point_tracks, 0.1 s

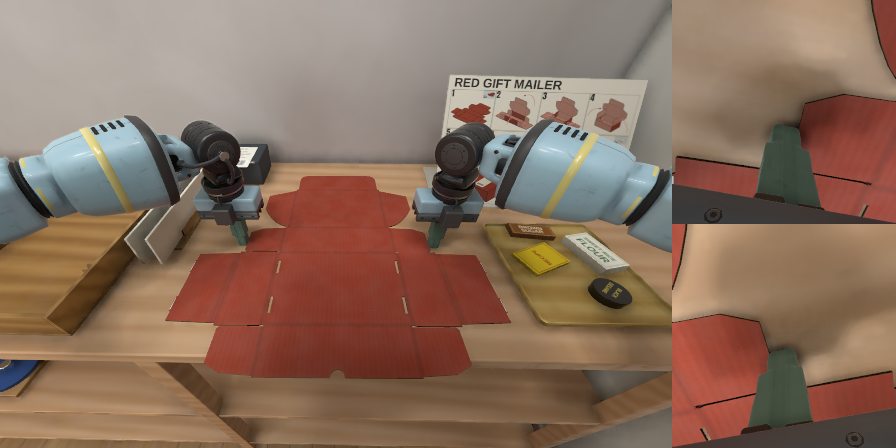R 207 37 553, 1 75 66, 100 1 -3, 0. L -200 31 558, 1 75 67, 100 1 -2, 0. Base. Head 1 41. Camera 1255, 0 -75 -66
0: (448.4, 193.7, 0.473)
1: (427.9, 240.2, 0.553)
2: (437.4, 240.4, 0.552)
10: (225.8, 191.4, 0.478)
11: (246.4, 237.7, 0.558)
12: (237.1, 237.6, 0.558)
base: (0.000, 0.000, 0.000)
head: (0.013, 0.722)

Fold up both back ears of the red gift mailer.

0: (447.9, 189.7, 0.467)
1: (426.5, 237.2, 0.547)
2: (436.2, 237.4, 0.547)
10: (226.0, 187.1, 0.473)
11: (247.2, 234.6, 0.552)
12: (237.9, 234.6, 0.553)
